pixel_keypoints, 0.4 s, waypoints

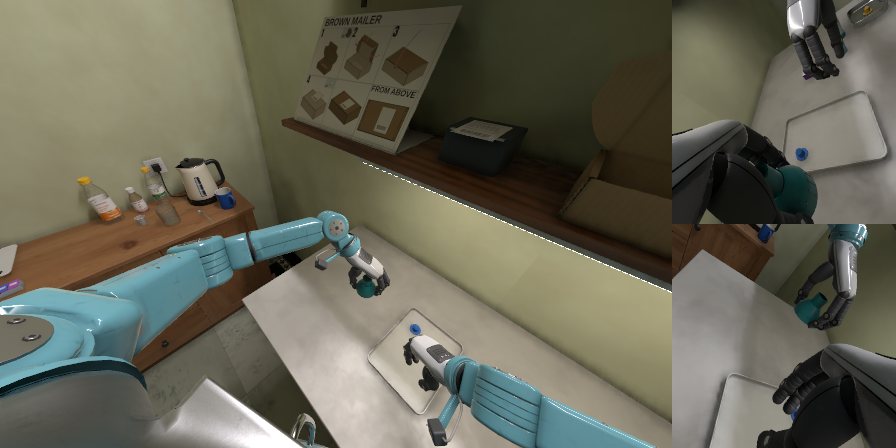R 178 321 490, 0 77 63, -25 -61 75, 30, tips 15 24 125, 21 69 126, 4 69 126. L 85 181 635, 0 77 64, -96 -18 21, 45, tips 15 -17 124, 20 -77 125, 4 -77 125. Base. Camera 1515, 0 -77 -64

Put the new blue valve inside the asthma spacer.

R594625690586679663578646663t500500500 L533551500520591497537597502t501465489i500523494m501514496 B500500500
